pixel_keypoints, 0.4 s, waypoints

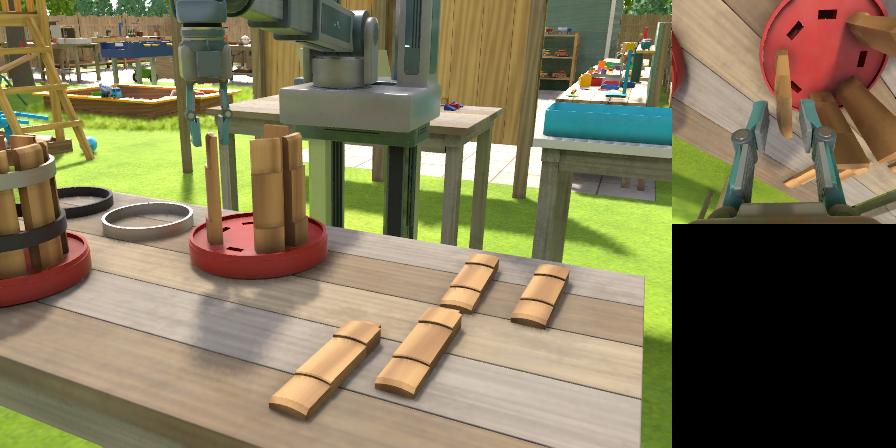R -195 -137 935, 0 95 32, 94 -11 32, 29. Base. Camera 372, 0 -95 -32

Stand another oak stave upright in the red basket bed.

R370187456344315439399313473 B500500500
